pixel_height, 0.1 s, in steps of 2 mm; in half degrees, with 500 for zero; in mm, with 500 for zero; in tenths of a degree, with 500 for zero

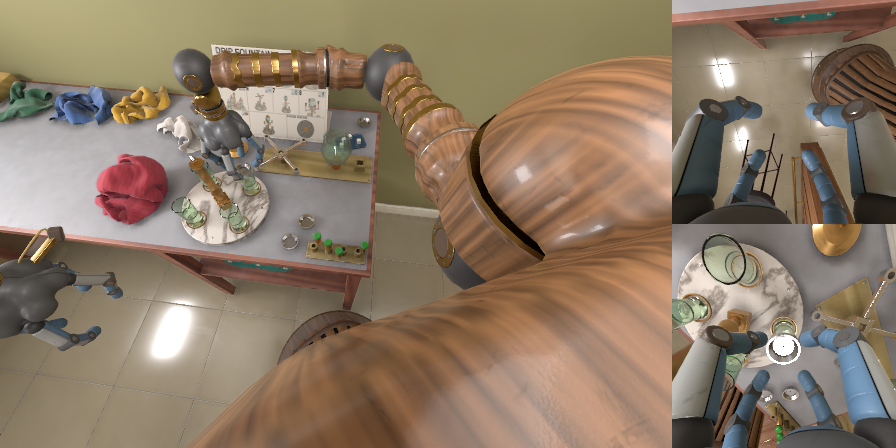R -298 602 531, 0 100 -1, 99 0 12, 71, tips 0 -45 179, 45 0 179, 0 45 179, -46 0 179. L -532 559 90, 0 100 0, 83 0 55, 90, tips 0 55 179, 55 0 179, 0 -55 179, -55 0 179. Base. Camera 1608, 0 89 47, 100 0 0

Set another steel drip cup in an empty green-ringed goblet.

R240158518500500500499t500500500i500500500m500500500r500500500 L086307525500500500499t500500500i500500501m500500501r500500501 B500500500
